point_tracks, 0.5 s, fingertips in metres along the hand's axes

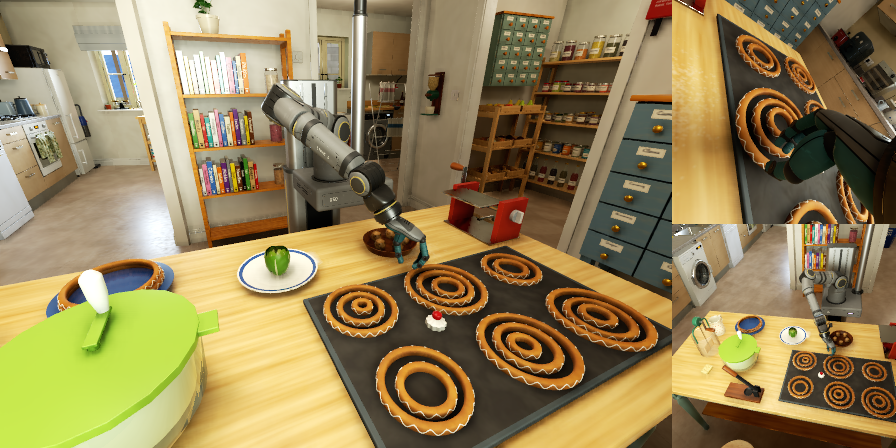R 170 87 701, 1 91 41, 89 18 -42, 22, tips 13 22 104, 18 56 105, 3 57 105. Base. Camera 433, -1 -91 -41
0: (412.4, 212.6, 0.651)
1: (398.8, 257.9, 0.709)
2: (416.4, 262.0, 0.692)
3 thumb: (0.013, 0.022, 0.104)
4 index: (0.018, 0.056, 0.105)
5 middle: (0.003, 0.057, 0.105)
base: (0.000, 0.000, 0.000)

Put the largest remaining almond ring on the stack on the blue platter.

0: (411.9, 220.5, 0.660)
1: (398.0, 264.4, 0.719)
2: (415.3, 268.7, 0.702)
